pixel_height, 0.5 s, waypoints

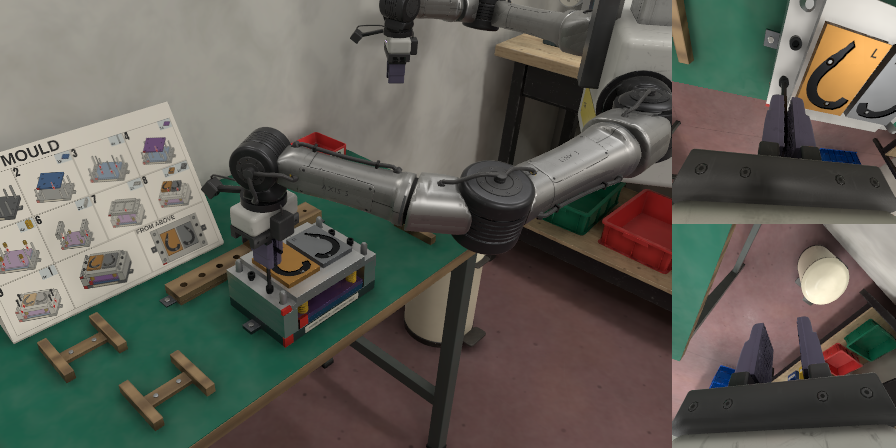R 151 567 1498, 0 100 -1, -4 1 100, 28. L -106 597 793, -1 100 1, 66 0 75, 6. Base. Camera 754, 0 56 83, 100 -1 0

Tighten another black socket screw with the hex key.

L266254156499627500494 B500500500
